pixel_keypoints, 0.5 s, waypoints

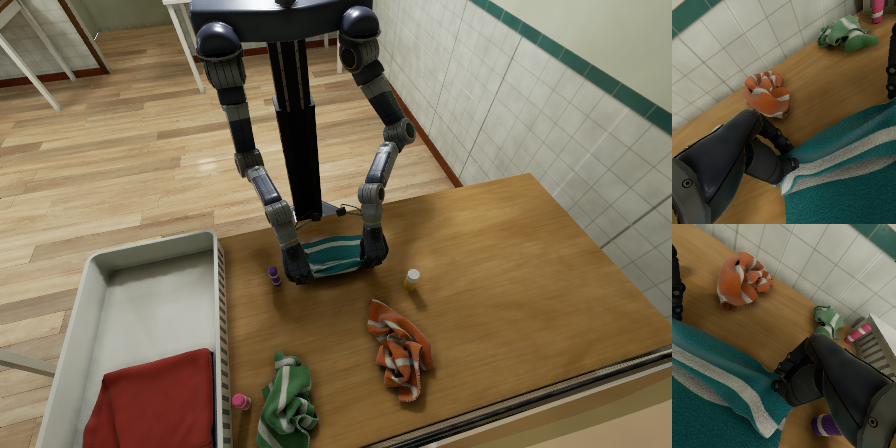R -87 172 972, 19 61 77, 26 72 -64, 1, tips 17 31 124, 22 49 125, 2 46 125, -13 47 121, -28 49 109. L 98 132 999, -13 69 71, -26 -72 65, 8, tips 19 -27 125, 22 -49 125, 9 -50 127, -13 -48 122, -28 -49 109. Base. Camera 1733, -1 -59 -80

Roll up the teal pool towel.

R460537510472573489472577494t501531487i498483491m502492496l500500500 L534511511528551491529557495t500465486i497519491m496513493r500501500l500499500 B500500500
